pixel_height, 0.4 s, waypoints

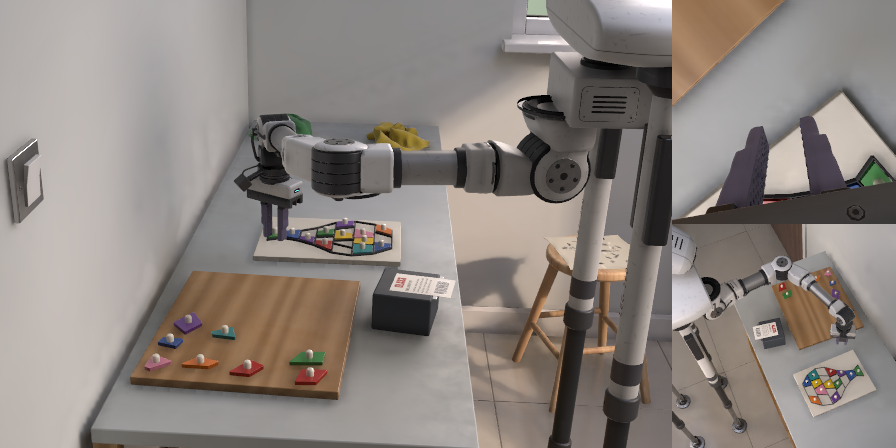R -116 770 1820, 0 100 0, -84 0 54, 26. Base. Camera 851, 1 38 92, 100 -2 0

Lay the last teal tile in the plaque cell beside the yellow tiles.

R253260082500505500500 B500500500
